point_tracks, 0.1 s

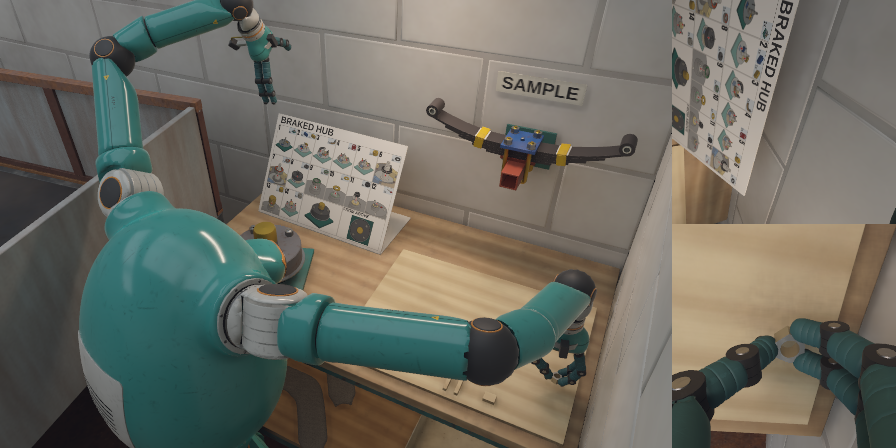R 445 305 1148, 9 80 59, 95 11 -29, 8, tips 0 -12 145, 12 12 146, -12 13 146. L -146 -388 1460, 32 44 84, 24 -90 38, 126, tips 0 86 138, 12 -85 140, -12 -86 139. Base. Camera 1010, -4 -79 -61
0: (563.2, 332.5, 1.077)
1: (547.1, 372.0, 1.152)
2: (561.7, 374.6, 1.144)
3: (0.000, -0.012, 0.145)
4: (0.012, 0.012, 0.146)
5: (-0.012, 0.013, 0.146)
10: (258.1, 39.6, 1.359)
11: (285.9, 50.5, 1.487)
12: (270.4, 95.5, 1.432)
13: (0.000, 0.086, 0.138)
14: (0.012, -0.085, 0.140)
15: (-0.012, -0.086, 0.139)
base: (0.000, 0.000, 0.000)

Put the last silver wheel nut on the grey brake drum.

0: (558.7, 325.8, 1.074)
1: (544.5, 366.4, 1.147)
2: (555.0, 368.2, 1.142)
3: (0.000, -0.002, 0.140)
4: (0.012, 0.003, 0.142)
5: (-0.012, 0.004, 0.142)
10: (258.1, 39.6, 1.359)
11: (285.9, 50.5, 1.487)
12: (270.3, 95.6, 1.432)
13: (0.000, 0.087, 0.139)
14: (0.012, -0.084, 0.140)
15: (-0.012, -0.086, 0.140)
